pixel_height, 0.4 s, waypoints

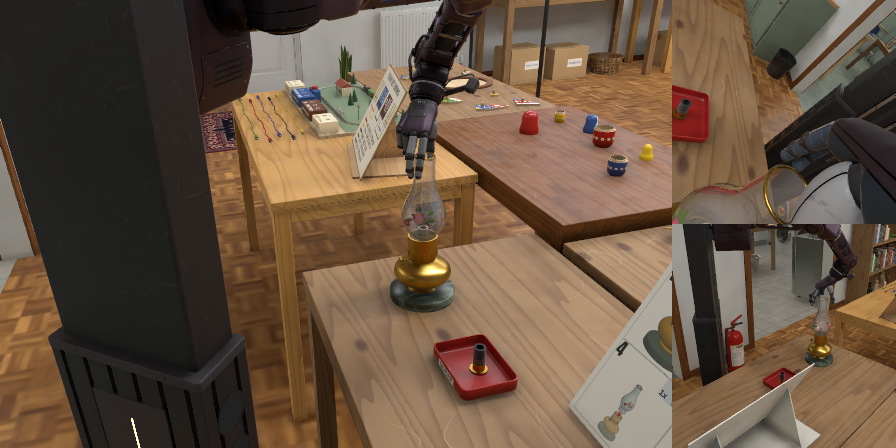R 143 398 1051, 0 100 0, -43 0 -90, 81, tips 13 -8 104, 19 86 105, 5 85 105, -9 35 51, -18 33 47. Base. Camera 684, -2 44 90, 100 5 0

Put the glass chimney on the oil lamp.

R422161290t500500501i501500501m500501500r500500503l501499502 B500500500
